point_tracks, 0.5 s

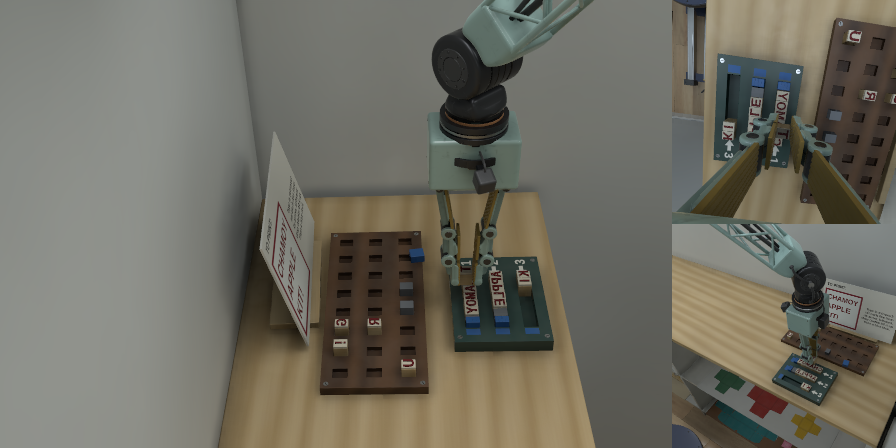R 191 62 1371, 4 80 60, -100 1 6, 19. Base. Camera 1850, -6 -80 -60
0: (468.8, 198.9, 1.298)
1: (478.7, 265.4, 1.370)
2: (452.0, 265.6, 1.372)
base: (0.000, 0.000, 0.000)

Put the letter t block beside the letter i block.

0: (530.8, 202.0, 1.291)
1: (536.3, 268.8, 1.362)
2: (514.7, 269.3, 1.364)
